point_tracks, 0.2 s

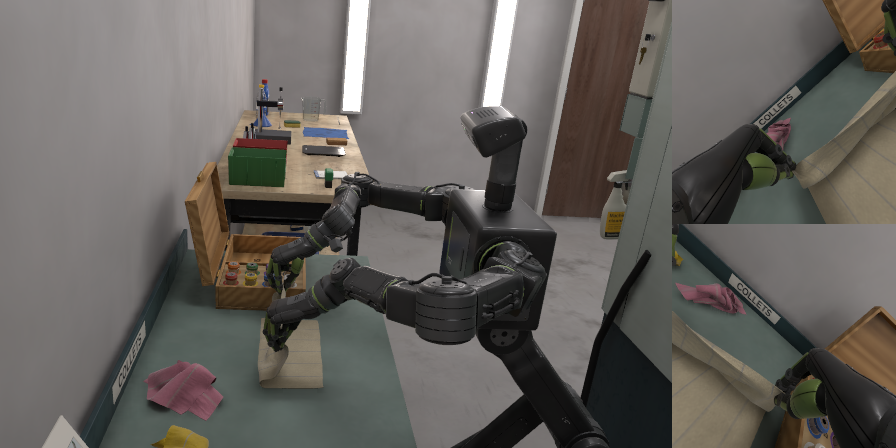R -138 160 1515, -24 92 31, -95 -16 -26, 0, tips 14 40 125, 24 47 125, 7 52 126, -10 43 56, -22 42 51. L -120 251 1279, -25 90 35, 97 26 2, 0, tips 15 -44 125, 24 -50 126, 6 -48 127, -10 -43 56, -22 -42 51. Base. Camera 792, 7 -94 -35
0: (290.2, 243.3, 1.478)
1: (283.7, 287.5, 1.518)
2: (275.8, 286.4, 1.513)
3: (0.014, 0.040, 0.125)
4: (0.024, 0.047, 0.125)
5: (0.007, 0.052, 0.126)
6: (-0.010, 0.043, 0.056)
7: (-0.022, 0.042, 0.051)
10: (290.5, 293.1, 1.236)
11: (282.5, 343.3, 1.279)
12: (273.3, 340.9, 1.279)
13: (0.015, -0.044, 0.125)
14: (0.024, -0.050, 0.126)
15: (0.006, -0.048, 0.127)
16: (-0.010, -0.043, 0.056)
17: (-0.022, -0.042, 0.051)
base: (0.000, 0.000, 0.000)

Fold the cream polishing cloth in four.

0: (297.8, 249.3, 1.487)
1: (291.4, 293.0, 1.528)
2: (283.6, 292.0, 1.522)
3: (0.019, 0.074, 0.108)
4: (0.018, 0.032, 0.117)
5: (0.005, 0.036, 0.117)
6: (-0.010, 0.042, 0.056)
7: (-0.021, 0.041, 0.051)
10: (300.1, 299.8, 1.244)
11: (291.9, 349.6, 1.287)
12: (282.8, 347.2, 1.286)
13: (0.019, -0.080, 0.107)
14: (0.019, -0.032, 0.118)
15: (0.004, -0.032, 0.115)
